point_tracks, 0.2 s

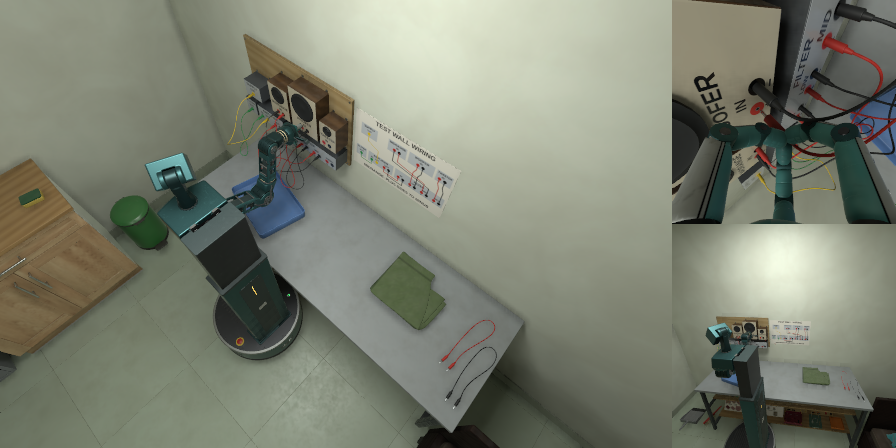R -196 -426 1672, 14 -27 95, -76 59 28, 0, tips 0 -5 134, 8 5 138, -9 5 138. Base. Camera 1620, 0 -52 -86
0: (286.4, 133.1, 1.558)
1: (294.9, 130.9, 1.669)
2: (291.8, 133.7, 1.675)
3: (0.000, -0.005, 0.134)
4: (0.008, 0.005, 0.138)
5: (-0.009, 0.005, 0.138)
base: (0.000, 0.000, 0.000)

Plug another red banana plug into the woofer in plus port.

0: (287.3, 132.4, 1.560)
1: (296.9, 129.1, 1.669)
2: (291.6, 134.0, 1.679)
3: (0.000, 0.010, 0.121)
4: (-0.016, -0.010, 0.111)
5: (0.016, -0.009, 0.112)
